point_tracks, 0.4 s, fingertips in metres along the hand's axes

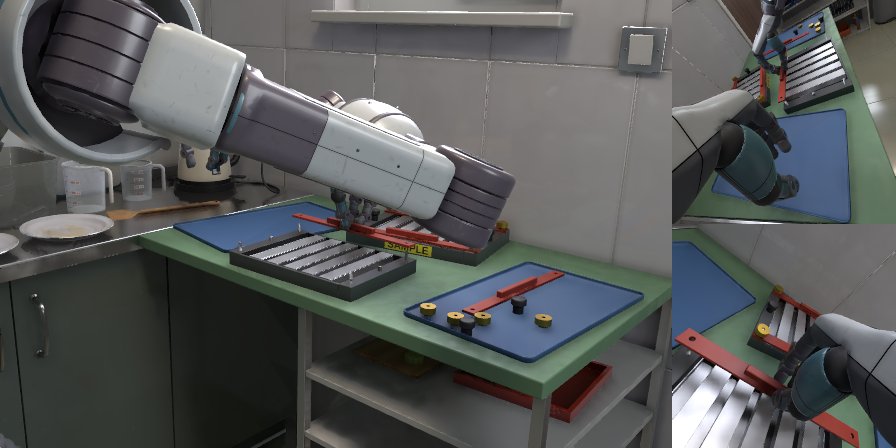R 30 -9 1492, -2 96 27, 62 -20 76, 7, tips 22 44 153, 30 71 154, 6 71 154. L -311 -147 1654, -2 96 27, -94 -11 33, 35, tips 21 -30 154, 30 -85 154, 5 -86 154. Base. Camera 477, 2 -96 -27
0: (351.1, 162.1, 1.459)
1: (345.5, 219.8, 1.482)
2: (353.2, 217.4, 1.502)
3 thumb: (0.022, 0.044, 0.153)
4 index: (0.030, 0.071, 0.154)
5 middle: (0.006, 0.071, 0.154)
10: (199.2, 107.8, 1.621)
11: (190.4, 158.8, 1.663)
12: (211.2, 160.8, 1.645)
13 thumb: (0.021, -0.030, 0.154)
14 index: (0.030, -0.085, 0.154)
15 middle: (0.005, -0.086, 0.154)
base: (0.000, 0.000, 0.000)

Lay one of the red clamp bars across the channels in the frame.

0: (350.0, 167.6, 1.461)
1: (346.2, 224.8, 1.487)
2: (351.9, 222.7, 1.502)
3 thumb: (0.024, 0.062, 0.147)
4 index: (0.030, 0.058, 0.149)
5 middle: (0.006, 0.063, 0.150)
10: (199.3, 107.7, 1.621)
11: (190.6, 158.8, 1.662)
12: (211.2, 160.8, 1.644)
14 index: (0.030, -0.084, 0.155)
15 middle: (0.006, -0.085, 0.154)
